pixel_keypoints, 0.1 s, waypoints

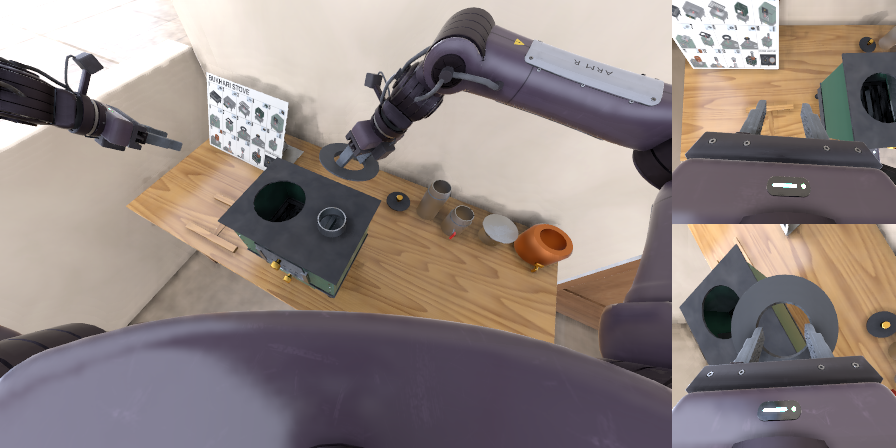R 38 -152 538, -45 28 85, 78 -34 53, 58. L -393 -196 523, 37 -3 93, 81 51 -30, 50. Base. Camera 754, 0 -50 -87

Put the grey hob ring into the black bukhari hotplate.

R530356492486411487515398501 L263343497341383498323365498 B500499500
